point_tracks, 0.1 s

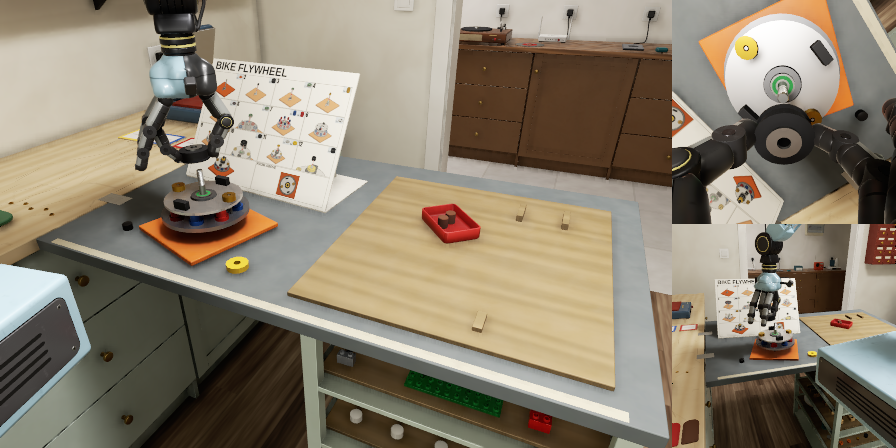R -273 -143 927, 1 88 47, -94 17 -30, 43, tips 0 -34 175, 30 97 176, 0 32 177, -30 94 176. Camera 474, -2 -88 -48
0: (182.8, 84.3, 0.871)
1: (209.3, 146.1, 0.937)
2: (175.4, 150.1, 0.918)
3: (0.000, -0.034, 0.175)
4: (0.030, 0.097, 0.176)
5: (0.000, 0.032, 0.177)
6: (-0.030, 0.094, 0.176)

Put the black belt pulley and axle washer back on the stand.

0: (183.5, 85.3, 0.866)
1: (206.3, 147.8, 0.930)
2: (180.0, 150.9, 0.915)
3: (0.000, -0.020, 0.171)
4: (0.030, 0.098, 0.175)
5: (0.000, 0.010, 0.171)
